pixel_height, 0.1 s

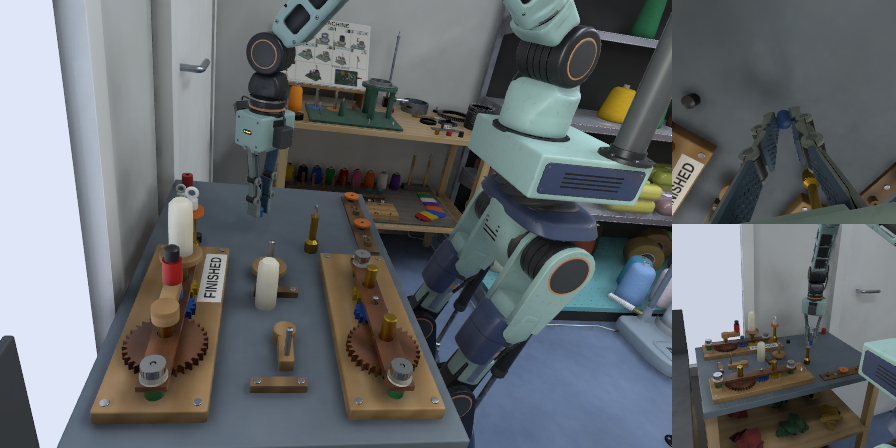R -93 390 800, 0 100 0, 53 0 85, 17. Base. Camera 447, 7 46 89, 99 -15 0

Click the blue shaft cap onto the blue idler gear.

R269196087500500500491 B500500500
